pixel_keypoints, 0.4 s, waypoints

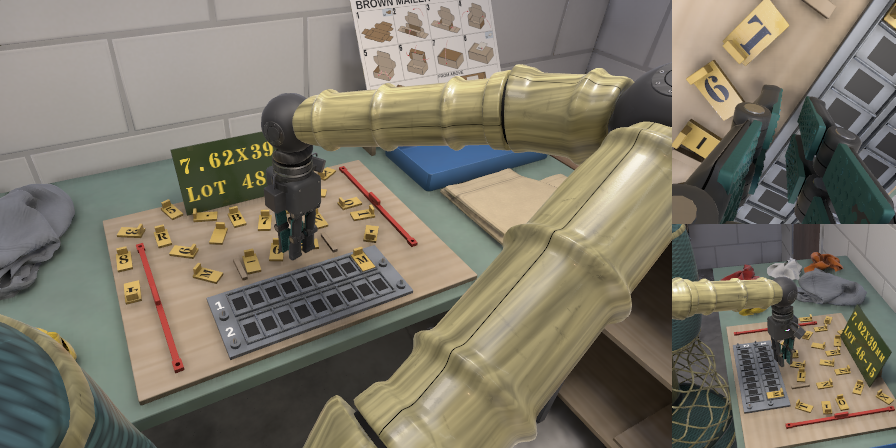R -70 32 870, -1 79 61, 67 46 -58, 16. Base. Camera 632, 2 -79 -61

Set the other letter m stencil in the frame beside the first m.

R359455468362536465379545477
